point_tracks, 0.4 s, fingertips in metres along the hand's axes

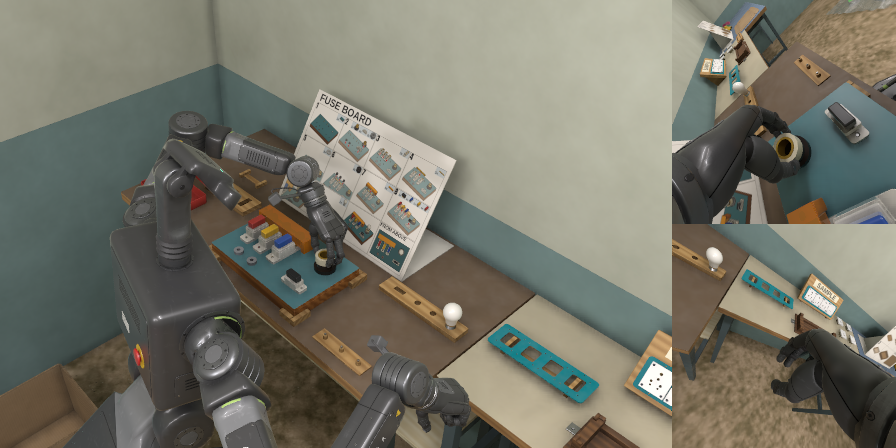R 185 360 1327, -1 78 62, 88 -29 38, 28, tips 15 25 125, 24 68 125, 7 68 125, -10 41 66, -21 39 59. L -28 80 1826, -1 78 62, -64 -49 60, 40, tips 17 -18 124, 24 -72 126, 6 -74 125, -9 -41 57, -21 -40 53. Base. Camera 1272, 1 -79 -62
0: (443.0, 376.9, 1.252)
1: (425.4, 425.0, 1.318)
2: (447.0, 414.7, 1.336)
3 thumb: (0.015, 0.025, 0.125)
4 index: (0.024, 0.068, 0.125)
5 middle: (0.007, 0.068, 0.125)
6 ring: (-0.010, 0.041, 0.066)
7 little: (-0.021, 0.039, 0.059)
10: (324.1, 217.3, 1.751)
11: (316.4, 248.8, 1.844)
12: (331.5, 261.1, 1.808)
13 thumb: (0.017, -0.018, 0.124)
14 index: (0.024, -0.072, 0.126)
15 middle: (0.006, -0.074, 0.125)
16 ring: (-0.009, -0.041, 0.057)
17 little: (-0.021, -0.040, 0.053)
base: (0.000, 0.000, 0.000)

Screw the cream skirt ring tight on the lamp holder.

0: (443.3, 376.8, 1.253)
1: (425.5, 424.9, 1.318)
2: (447.3, 414.6, 1.336)
4 index: (0.024, 0.068, 0.126)
10: (324.6, 217.0, 1.752)
11: (326.3, 248.8, 1.844)
12: (322.9, 260.4, 1.809)
13 thumb: (0.016, -0.035, 0.121)
14 index: (0.023, -0.061, 0.123)
15 middle: (0.007, -0.067, 0.123)
16 ring: (-0.010, -0.042, 0.056)
17 little: (-0.021, -0.040, 0.052)
